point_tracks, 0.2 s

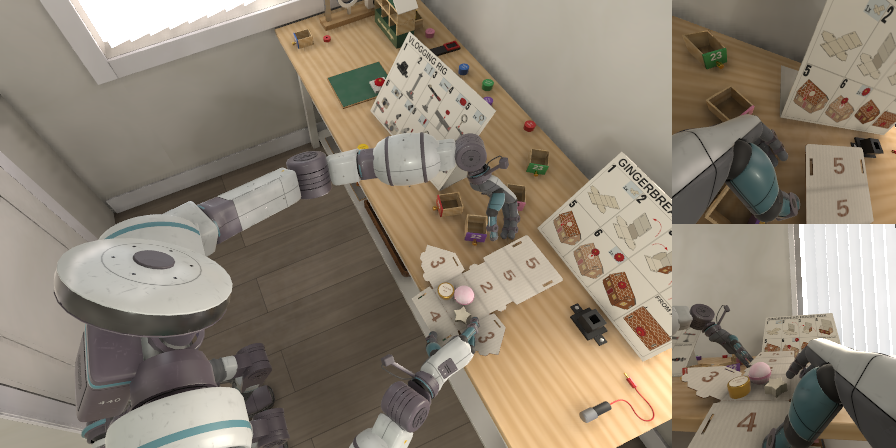R 302 272 1130, 29 -30 91, 81 -42 -40, 65, tips 22 0 154, 21 116 154, 8 54 93. L 465 26 1237, 2 100 4, -78 4 -62, 55, tips 22 -20 153, 30 -96 155, 6 -96 154. Base. Camera 1915, -9 -52 -85
0: (450.0, 355.6, 1.021)
1: (437.7, 334.0, 1.147)
2: (468.0, 323.4, 1.113)
3: (0.022, 0.000, 0.154)
4: (0.021, 0.116, 0.154)
5: (0.008, 0.054, 0.093)
10: (500.2, 189.4, 1.232)
11: (493.0, 232.9, 1.213)
12: (507.7, 231.5, 1.260)
13: (0.022, -0.020, 0.153)
14: (0.030, -0.096, 0.155)
15: (0.006, -0.096, 0.154)
base: (0.000, 0.000, 0.000)

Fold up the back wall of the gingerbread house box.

0: (449.8, 355.6, 1.023)
1: (437.2, 334.2, 1.149)
2: (468.4, 323.3, 1.114)
3: (0.020, -0.002, 0.153)
4: (0.022, 0.116, 0.155)
10: (501.8, 191.9, 1.229)
11: (494.6, 235.6, 1.209)
12: (509.3, 234.1, 1.257)
